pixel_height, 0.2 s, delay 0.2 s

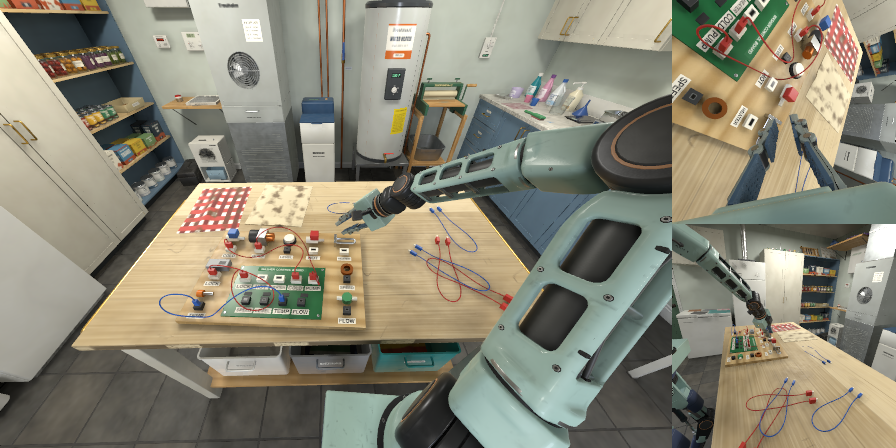R 28 512 546, -52 76 39, -58 -65 50, 24. Base. Camera 674, 0 68 74, 100 0 0

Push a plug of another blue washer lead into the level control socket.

R373214158524484479500 B500500500
